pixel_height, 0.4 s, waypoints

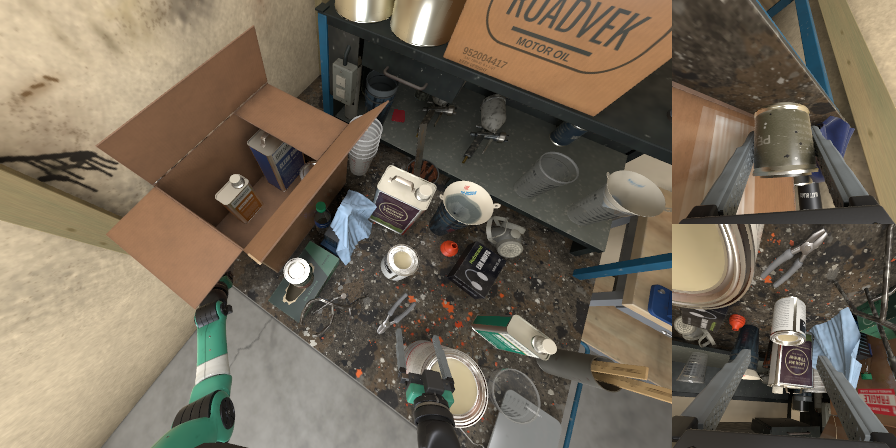R 202 620 -62, 14 65 75, -98 0 18, 80. L -409 797 156, -33 65 68, -90 1 -44, 59. Base. Head 10 69. Camera 865, 0 93 36, 100 0 0

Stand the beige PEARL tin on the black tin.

R416337246500500500500 L250282123502535500490
